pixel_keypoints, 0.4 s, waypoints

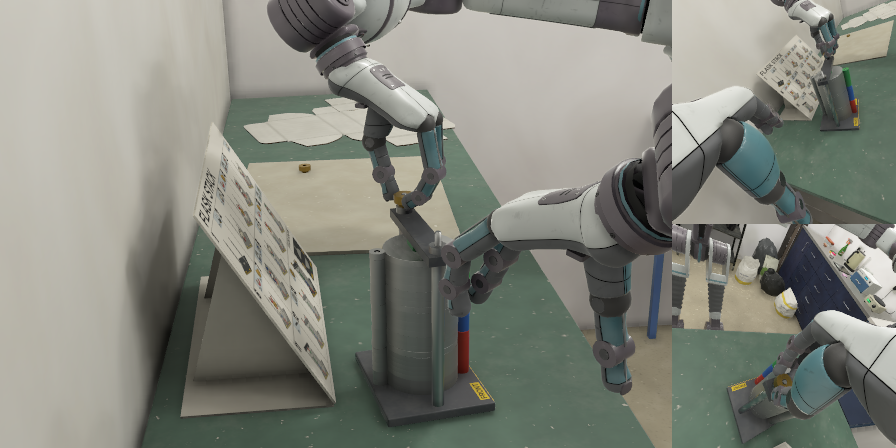R 84 -43 1148, 3 93 37, 83 18 -53, 14, tips 23 41 152, 34 76 155, 8 76 154. L 169 87 751, 0 83 56, 70 40 -59, 119, tips 22 14 152, 30 -130 154, 6 -130 154. Base. Camera 620, -4 -93 -36

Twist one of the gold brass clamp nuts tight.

R567307501565442501569450500t503528488i497483494m500484493 L722474500775718500636599500 B500500500
